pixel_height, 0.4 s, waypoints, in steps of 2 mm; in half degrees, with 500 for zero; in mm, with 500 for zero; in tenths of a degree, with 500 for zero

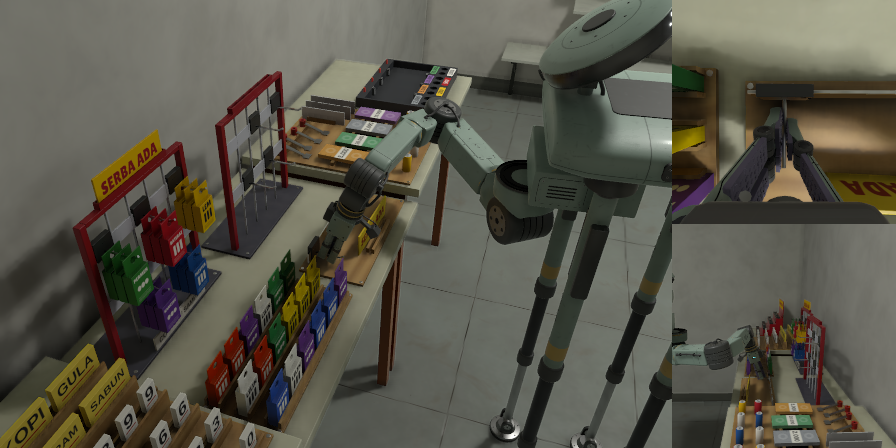R -19 931 1153, -32 94 12, 35 0 94, 3. Base. Camera 1729, 0 59 81, 100 0 0

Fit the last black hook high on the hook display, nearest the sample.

R317218446500500500497 B500500500
